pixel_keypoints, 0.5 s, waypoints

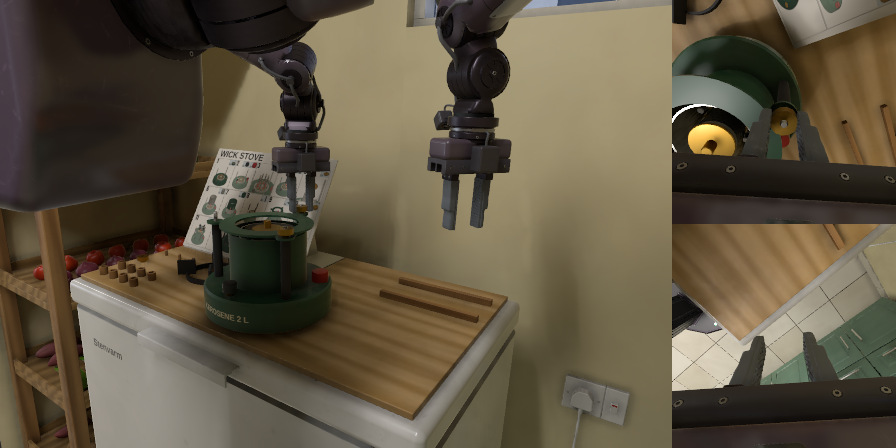R 191 -6 685, -3 97 25, 94 -6 35, 39. L -73 -38 952, -2 97 25, 92 -9 39, 25. Base. Camera 407, 2 -97 -25

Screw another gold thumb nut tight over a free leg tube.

R633372500 L464385500474468512454474487 B500500500
